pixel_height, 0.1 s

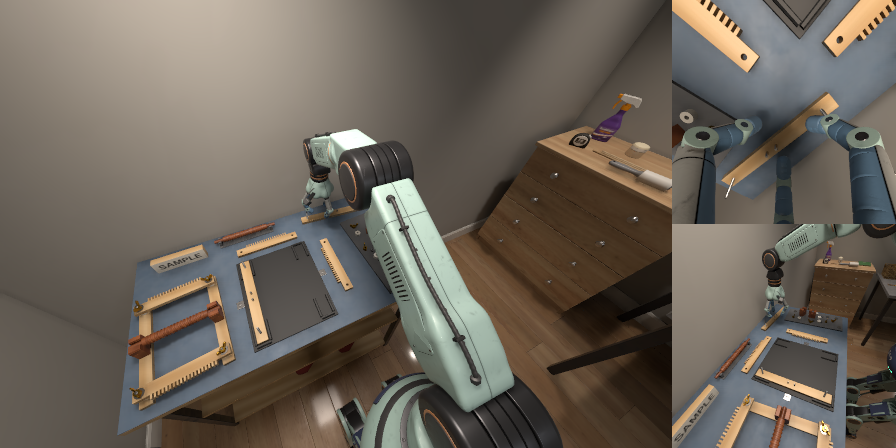R -57 623 636, -1 100 2, -59 -3 81, 54, tips 0 -35 147, 30 17 147, -31 17 147. Base. Camera 710, 0 74 67, 100 0 0

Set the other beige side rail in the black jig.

R327201085501520500501t500500500i501501500m500500500 B500500500
